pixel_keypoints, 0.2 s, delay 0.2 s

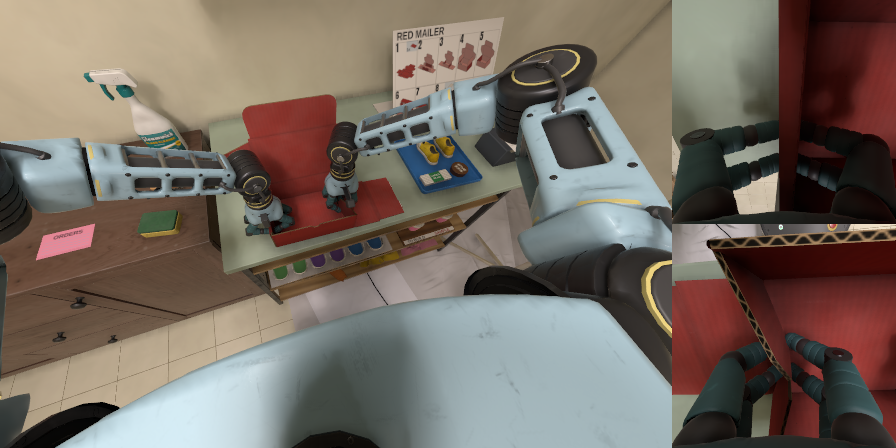R 11 -61 663, -3 48 87, -97 21 -15, 0, tips 17 -5 130, 19 8 131, -19 8 129, -19 -5 129. L -175 11 619, -3 49 87, 95 -24 17, 3, tips 19 11 106, 19 -8 104, -19 -8 104, -19 11 106. Base. Head -17 61. Camera 572, 3 -49 -87

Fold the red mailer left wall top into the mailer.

R505428504506467503499469503t502518490i500470480m500474483r500526484 L429477551440510541435511543t500496497i500503499m500503498r500494496 B500500500 E501500
